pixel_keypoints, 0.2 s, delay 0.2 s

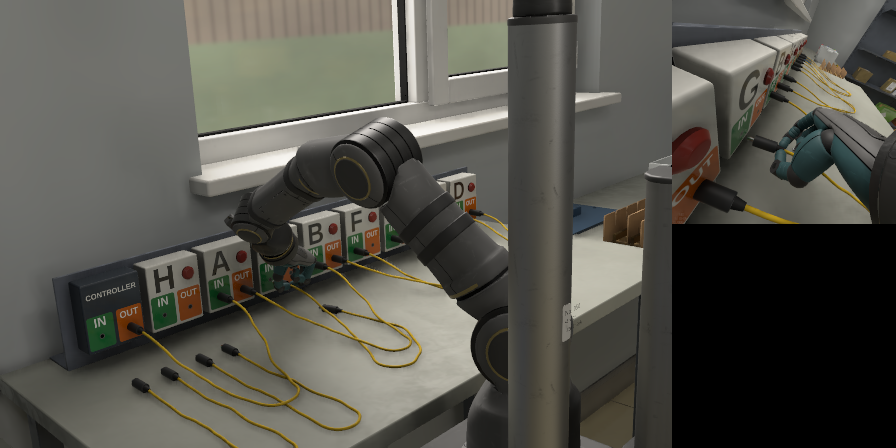R -79 114 1320, -19 81 56, 81 -20 56, 0, tips 13 30 91, 16 44 92, 6 38 52. Base. Camera 487, -6 -97 -25

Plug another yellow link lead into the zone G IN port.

R464512502t501506498i501495497m500500500
